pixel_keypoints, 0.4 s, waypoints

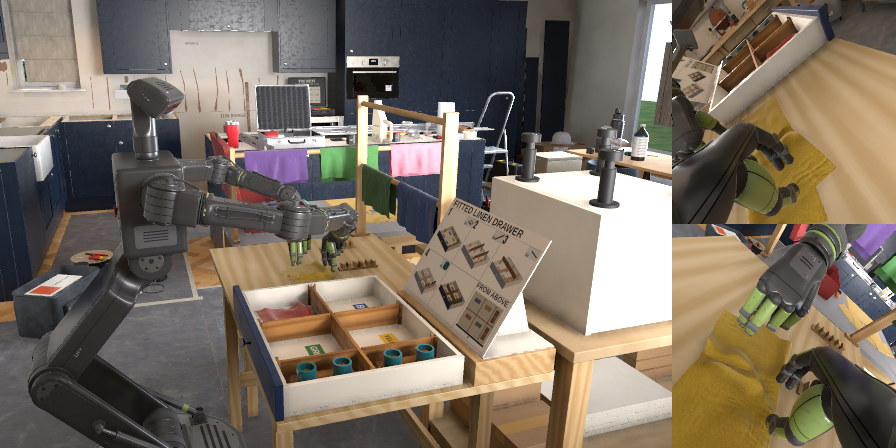R -18 134 1929, 0 96 30, -31 -28 91, 40, tips 15 20 125, 24 75 125, 6 75 126, -10 40 66, -22 39 59. L -142 121 1992, 0 96 27, -32 -25 91, 24, tips 15 -28 125, 24 -66 125, 6 -66 125, -10 -40 66, -22 -39 59. Base. Camera 717, 0 -96 -28

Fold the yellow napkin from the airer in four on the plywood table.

R493507500496563502491555498t500500500i500500501m500500500r500500499l500500500 L457513501456560503460567499t500500500i501499500m500500500r500500500l500500500
